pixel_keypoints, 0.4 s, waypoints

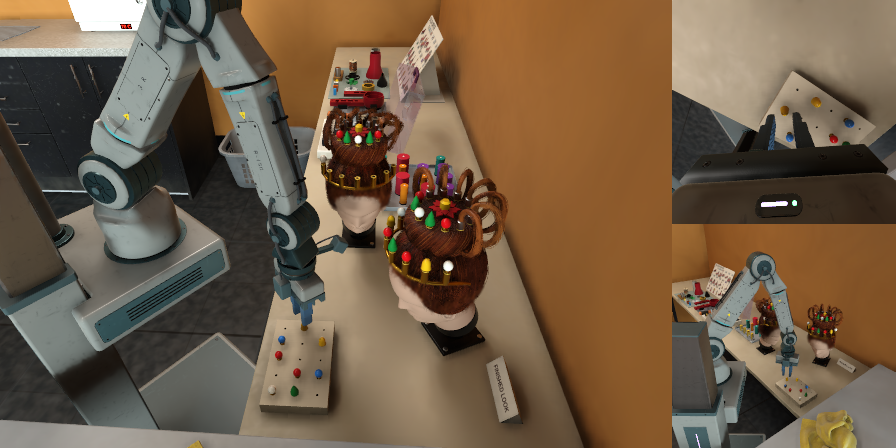R -67 177 852, 2 79 61, 55 50 -67, 24. Base. Camera 674, -2 -79 -61

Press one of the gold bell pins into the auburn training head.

R463585522462637521473658522 B500500500
